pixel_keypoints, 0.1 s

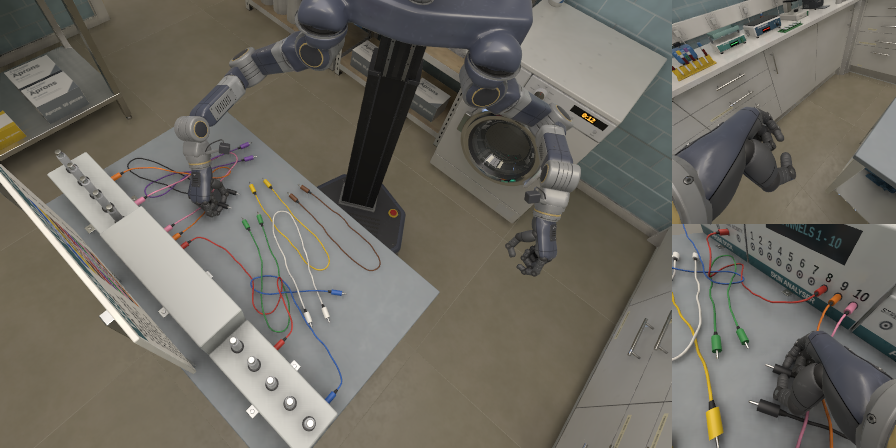R -330 -49 1111, 34 48 81, -32 86 -38, 2, tips 17 33 106, 19 57 107, 6 44 73, -10 40 65, -21 39 58. L 451 98 968, -48 55 68, -38 -83 40, 9, tips 17 -30 106, 18 -65 108, 7 -43 74, -10 -40 66, -21 -39 60. Base. Camera 982, 10 -47 -88

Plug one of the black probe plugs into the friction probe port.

R361439500388470498386477501t501512494i502490495m500500497r500500497l501500498 L715519500670547501679565498t500500500i500500500m500500500r500500500l500500500 B500500500
